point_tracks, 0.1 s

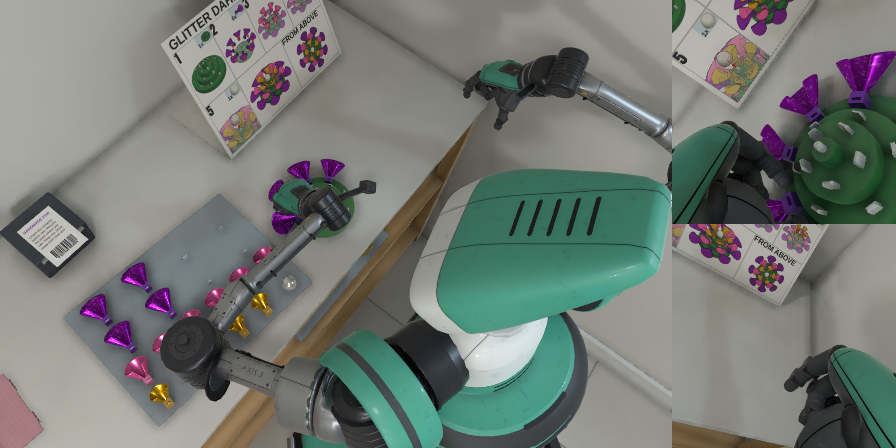R 291 -230 1150, -7 44 89, -59 -74 33, 52, tips 15 1 125, 15 92 126, 6 43 74, -10 40 66, -22 39 59. L -80 -23 1239, -14 47 87, 52 78 -34, 15, tips 15 -26 124, 15 -70 126, 6 -43 73, -10 -40 65, -21 -39 58. Camera 1938, 8 -44 -89
0: (501.3, 65.5, 1.043)
1: (494.1, 119.4, 1.139)
2: (469.9, 95.0, 1.162)
3: (0.015, 0.001, 0.125)
4: (0.015, 0.092, 0.126)
5: (0.006, 0.043, 0.074)
6: (-0.010, 0.040, 0.066)
7: (-0.022, 0.039, 0.059)
10: (302.8, 182.5, 1.134)
11: (301.5, 218.7, 1.233)
12: (293.3, 205.9, 1.245)
13: (0.015, -0.026, 0.124)
14: (0.015, -0.070, 0.126)
15: (0.006, -0.043, 0.073)
16: (-0.010, -0.040, 0.065)
17: (-0.021, -0.039, 0.058)

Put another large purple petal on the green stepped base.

0: (501.4, 65.5, 1.043)
1: (494.1, 119.4, 1.138)
2: (470.0, 95.0, 1.162)
3: (0.015, 0.001, 0.124)
5: (0.006, 0.043, 0.075)
7: (-0.021, 0.039, 0.060)
10: (303.1, 176.1, 1.112)
11: (299.9, 210.6, 1.213)
12: (295.1, 203.2, 1.220)
13: (0.016, -0.038, 0.121)
14: (0.017, -0.057, 0.123)
15: (0.006, -0.043, 0.070)
16: (-0.010, -0.040, 0.062)
17: (-0.021, -0.040, 0.056)
